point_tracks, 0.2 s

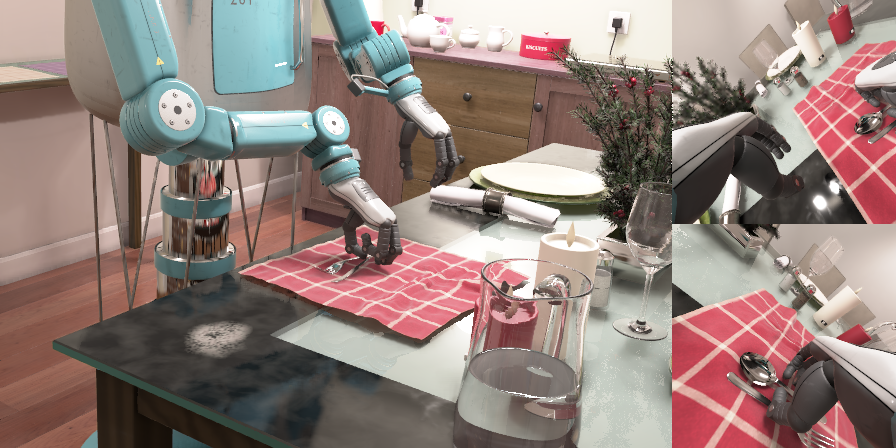R 53 64 1405, -6 95 30, 75 24 -61, 8, tips 18 31 106, 18 63 107, 7 43 73. L 150 -83 1529, -6 95 30, -81 -22 54, 38, tips 15 -20 124, 21 -73 126, 4 -73 125. Base. Camera 490, 6 -95 -30
0: (374.4, 190.4, 1.369)
1: (361.8, 260.8, 1.414)
2: (375.2, 265.6, 1.397)
3: (0.018, 0.031, 0.106)
4: (0.018, 0.063, 0.107)
5: (0.007, 0.043, 0.073)
10: (428.4, 106.0, 1.493)
11: (407.3, 171.7, 1.544)
12: (436.3, 178.3, 1.513)
13: (0.015, -0.020, 0.124)
14: (0.021, -0.073, 0.126)
15: (0.004, -0.073, 0.125)
base: (0.000, 0.000, 0.000)

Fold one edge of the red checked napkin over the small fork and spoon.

0: (374.7, 186.6, 1.367)
1: (362.1, 257.3, 1.412)
2: (375.5, 262.0, 1.395)
5: (0.006, 0.043, 0.074)
10: (428.4, 106.0, 1.493)
11: (407.4, 171.7, 1.544)
12: (436.3, 178.3, 1.513)
13: (0.015, -0.021, 0.124)
